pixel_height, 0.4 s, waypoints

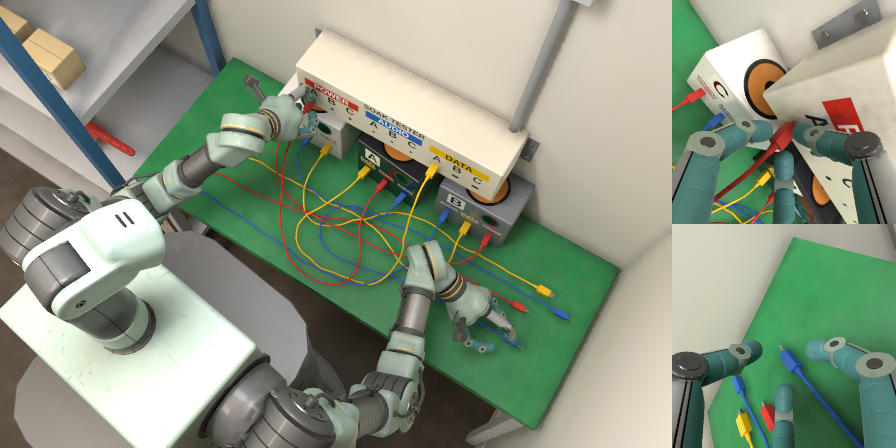R 292 1327 290, 67 57 -47, -47 82 33, 44, tips 0 -30 146, 26 15 146, -26 15 146. L -102 1147 729, 41 65 64, 35 -76 54, 22, tips 0 17 146, 18 -10 146, -17 -10 146. Base. Camera 1372, -3 93 38, 100 3 0

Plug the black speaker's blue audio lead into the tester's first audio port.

R500335046500500500501t500500500i500501500m500500500 L301114216540501474501t500502501i500500500m500500501 B500500500
